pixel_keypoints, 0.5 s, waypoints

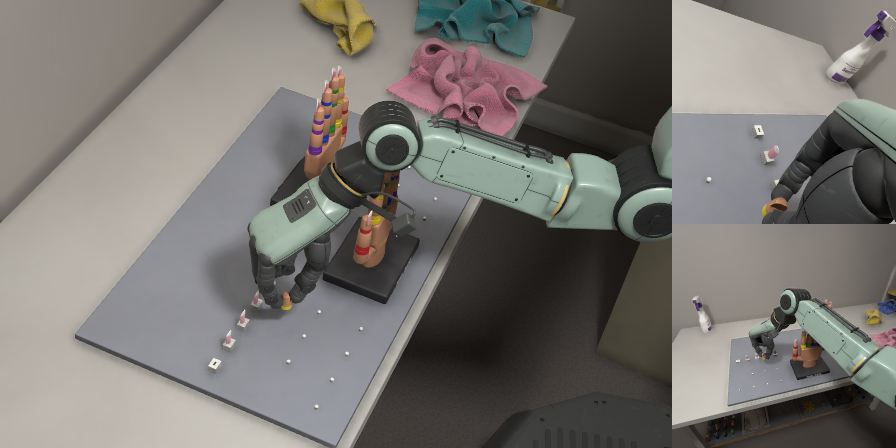R -66 93 1467, -10 72 69, -93 17 -31, 0, tips 19 41 148, 22 69 150, 8 53 79, -13 50 70. Base. Camera 1154, 10 -72 -69

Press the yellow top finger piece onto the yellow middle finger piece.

R495396474492503473479502477t502514495i503487495m500501498r500501497 B500500500
